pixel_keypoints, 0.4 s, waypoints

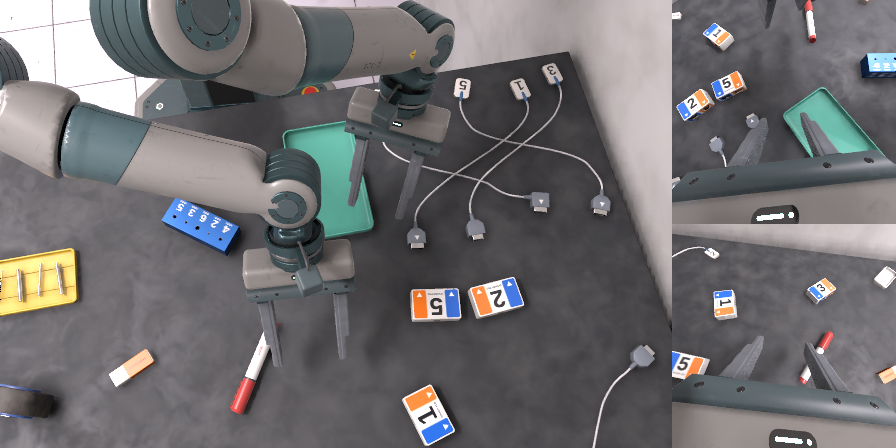R -35 170 820, 7 81 59, -99 11 -4, 76. L 61 -32 903, -14 74 66, -96 -27 10, 61. Base. Camera 1698, 0 -33 -94

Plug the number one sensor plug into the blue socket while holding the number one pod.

R464587500508681500438693500 L557365500 B580442624
